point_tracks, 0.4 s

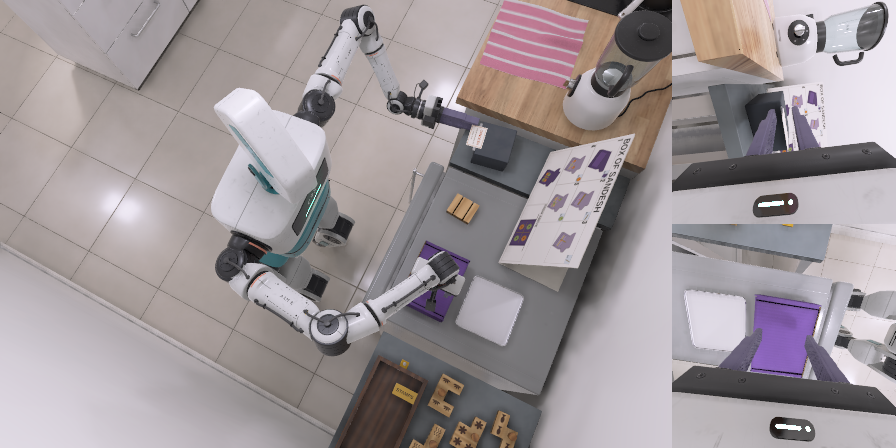R 273 177 1392, 9 29 95, -89 -41 21, 80. L 447 -323 1587, 94 31 -15, -6 -28 -96, 30. Base. Camera 2388, -9 -29 -95
0: (435.5, 277.3, 1.278)
1: (447.5, 292.8, 1.382)
2: (414.8, 277.5, 1.403)
10: (436.8, 113.1, 1.604)
11: (474.4, 119.6, 1.563)
12: (471.1, 126.9, 1.611)
base: (0.000, 0.000, 0.000)

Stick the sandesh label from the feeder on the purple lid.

0: (435.4, 277.3, 1.278)
1: (447.4, 292.7, 1.382)
2: (414.7, 277.4, 1.403)
10: (436.8, 113.1, 1.604)
11: (473.6, 121.5, 1.575)
12: (471.9, 125.1, 1.598)
